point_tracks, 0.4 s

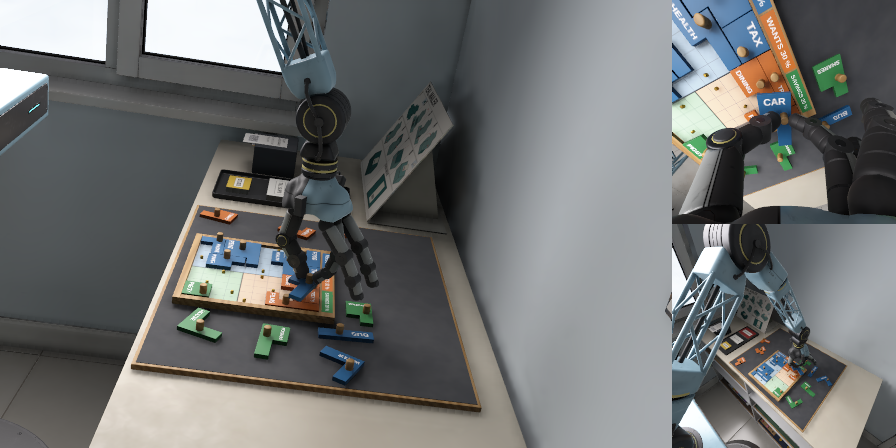R -45 79 1369, -9 92 37, 88 25 -40, 9, tips 0 -16 176, 30 106 171, 0 16 178, -30 105 171. Base. Camera 706, 15 -91 -39
0: (315.2, 204.4, 1.325)
1: (302.5, 266.1, 1.375)
2: (316.7, 270.5, 1.364)
3: (0.000, -0.016, 0.176)
4: (0.030, 0.106, 0.171)
5: (0.000, 0.016, 0.178)
6: (-0.030, 0.105, 0.171)
base: (0.000, 0.000, 0.000)

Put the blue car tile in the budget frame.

0: (291.3, 187.7, 1.379)
1: (282.2, 248.2, 1.428)
2: (286.0, 252.5, 1.411)
3: (0.000, -0.012, 0.174)
4: (0.030, 0.105, 0.171)
5: (0.000, 0.010, 0.176)
